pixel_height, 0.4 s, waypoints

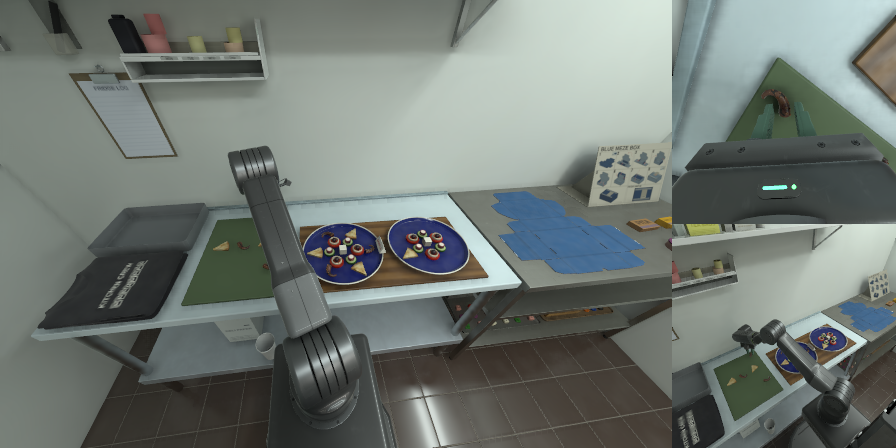R -277 671 798, 0 100 0, 73 0 -68, 29. Base. Head -7 42. Camera 718, 0 67 74, 100 0 0

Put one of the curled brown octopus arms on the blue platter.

R276218026 B500500500 E501500
